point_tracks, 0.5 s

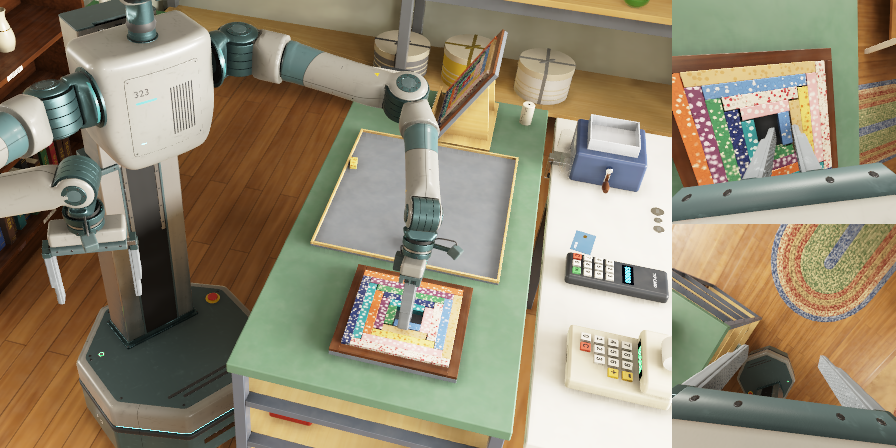R -444 127 1483, -5 76 65, -98 9 -19, 128. L 156 217 1786, -12 92 38, -23 35 -91, 29. Base. Camera 1341, 4 -76 -64
0: (89.2, 242.7, 1.406)
1: (139.2, 286.0, 1.497)
2: (57.9, 294.7, 1.470)
10: (412.2, 271.4, 1.740)
11: (402.1, 323.8, 1.763)
12: (405.3, 313.7, 1.808)
base: (0.000, 0.000, 0.000)

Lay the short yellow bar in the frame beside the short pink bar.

0: (89.2, 242.7, 1.406)
1: (139.3, 285.9, 1.497)
2: (57.9, 294.6, 1.470)
10: (411.1, 273.2, 1.730)
11: (401.0, 325.8, 1.753)
12: (404.3, 315.7, 1.798)
